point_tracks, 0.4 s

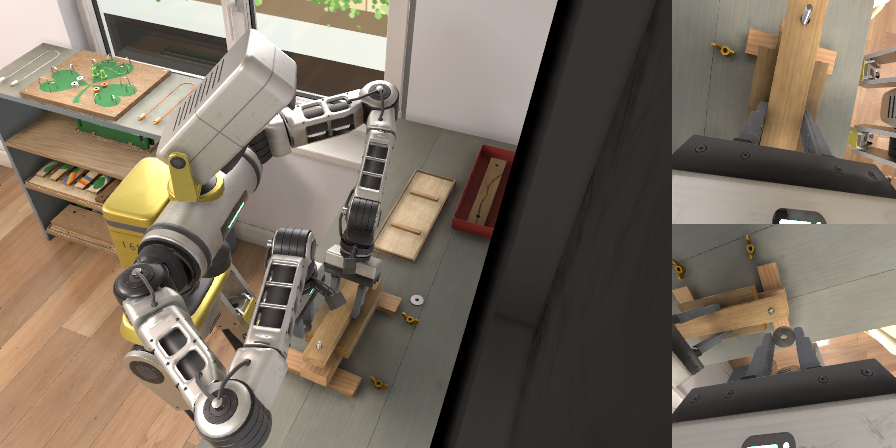R -61 185 1139, 4 71 70, -42 65 -63, 29. L 17 174 1292, -18 92 35, -90 -30 31, 45. Base. Camera 1115, 0 -72 -69
0: (297.1, 281.1, 1.054)
1: (308.2, 313.0, 1.154)
2: (296.2, 332.8, 1.123)
10: (353.9, 254.4, 1.249)
11: (329.3, 300.5, 1.302)
12: (357.1, 310.9, 1.281)
base: (0.000, 0.000, 0.000)

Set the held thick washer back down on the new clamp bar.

0: (297.3, 281.3, 1.054)
1: (304.9, 318.9, 1.145)
2: (300.0, 327.0, 1.133)
10: (354.1, 254.3, 1.249)
11: (325.3, 298.9, 1.305)
12: (361.3, 312.4, 1.278)
